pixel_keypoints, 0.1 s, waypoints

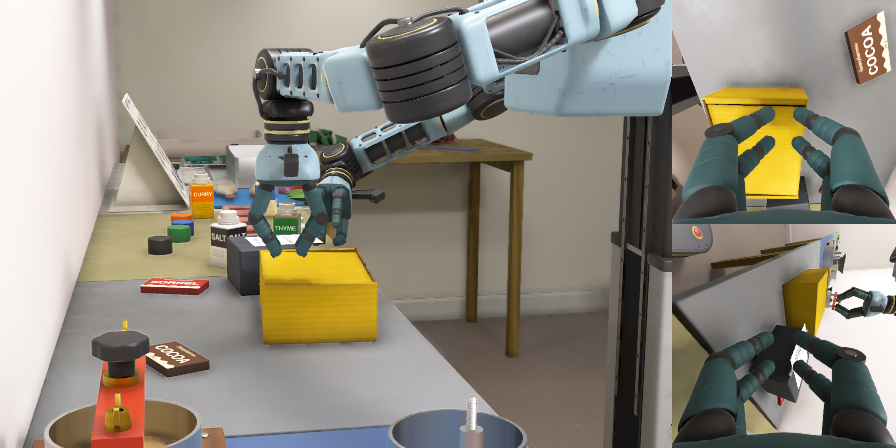R -17 12 1709, -12 56 -82, -6 -83 -56, 20, tips 18 -18 131, 19 18 131, -19 18 131, -19 -18 131. L -63 25 1313, 0 99 17, -100 2 -10, 18, tips 19 17 131, 19 -17 131, -19 -18 131, -19 17 131. Base. Camera 385, 0 -98 -17

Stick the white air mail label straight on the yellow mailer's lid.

R500464501490527496489492497t500500500i500500500m500500500r500500500 L452392500435527500468527500t500499499i500500500m500500500r500500500 B500500499
